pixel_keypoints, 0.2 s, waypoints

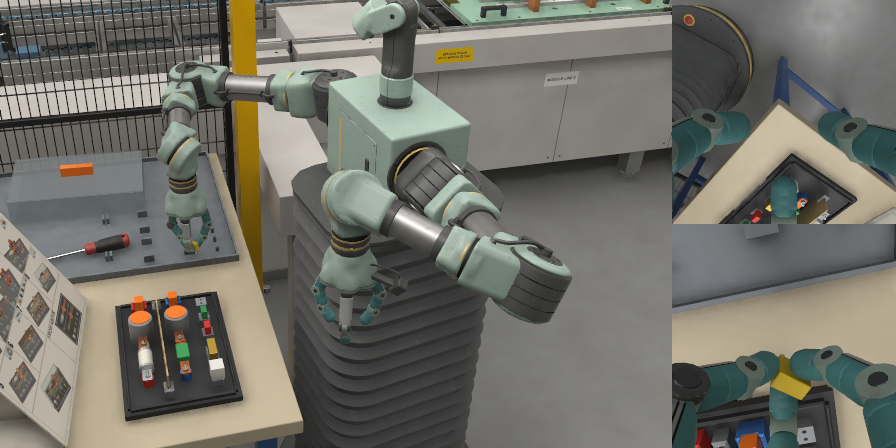R -324 44 1856, 0 83 56, 90 24 -36, 9, tips 0 -12 146, 11 6 146, -11 6 146. L 18 158 1332, -3 83 56, -9 56 -83, 48, tips 0 32 146, 28 -16 146, -28 -16 147. Base. Camera 2027, 3 -83 -56

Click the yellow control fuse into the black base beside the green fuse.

R357510450362575453364582450t500514493i480491487m521491487 L512555500508667499511622502t500500500i500500500m500500500 B500500500
